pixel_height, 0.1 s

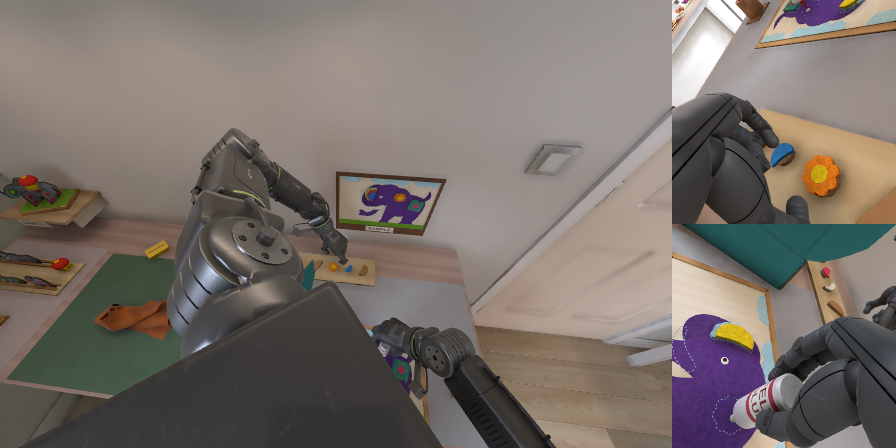R 121 662 172, 0 100 0, -75 0 66, 22, tips 13 21 104, 20 55 105, 5 56 105, -9 36 47, -18 35 42. L -7 690 448, 0 100 0, -78 0 63, 28, tips 12 -11 91, 13 -67 92, 5 -37 62, -8 -34 55, -18 -32 50. Base. Head 59 49. Camera 746, 0 75 66, 100 0 0

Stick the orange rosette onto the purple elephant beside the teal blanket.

R383346079500500500485t500509498i500497499m501495498r500500501l500500500 L333258054501497500499t500500500i499499500r500500500l500500499 B500500500
